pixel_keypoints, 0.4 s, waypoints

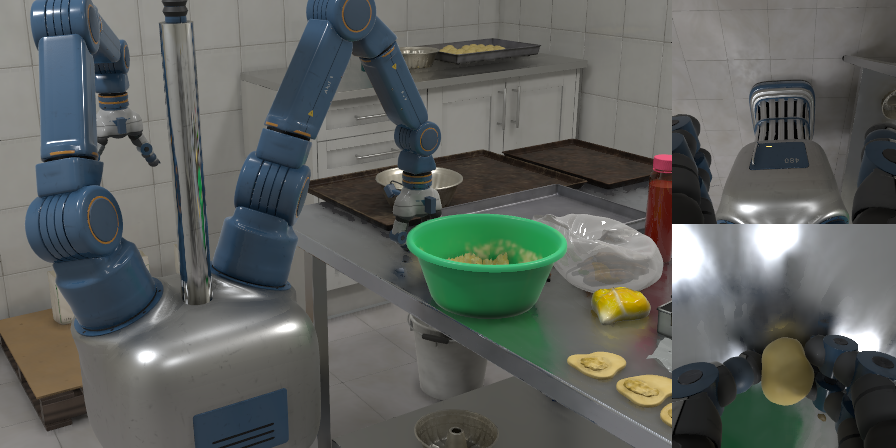R 165 34 1815, 2 95 32, 80 -21 56, 25, tips 0 -24 113, 16 24 115, -16 23 115. L -449 -128 1844, 2 95 32, 86 -18 48, 115, tips 0 72 116, 15 -71 117, -15 -71 117. Camera 638, -2 -95 -32

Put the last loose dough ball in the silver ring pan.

R579428498570515497588508499t500497502i499501502m501501502 L279322500
